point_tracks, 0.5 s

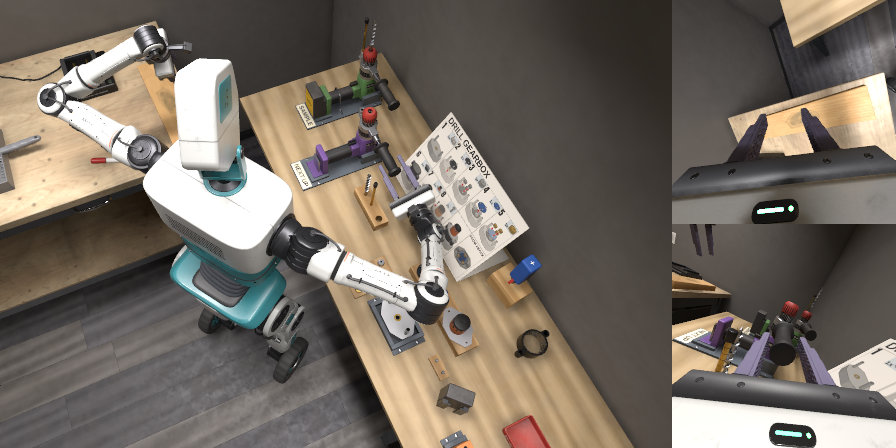R 168 -181 1582, -40 -84 37, 88 -46 -9, 53. L -498 -478 1604, -5 -1 100, 19 98 2, 62. Base. Camera 1506, 4 -43 -90
0: (408.1, 195.9, 1.538)
1: (379.6, 169.3, 1.586)
2: (400.9, 158.0, 1.579)
10: (162.9, 56.1, 1.484)
11: (176.4, 81.4, 1.605)
12: (171.1, 55.2, 1.604)
base: (0.000, 0.000, 0.000)

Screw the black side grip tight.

0: (408.2, 195.9, 1.538)
1: (383.8, 167.0, 1.584)
2: (396.8, 160.1, 1.580)
10: (162.9, 56.1, 1.484)
11: (176.4, 81.4, 1.605)
12: (171.1, 55.2, 1.603)
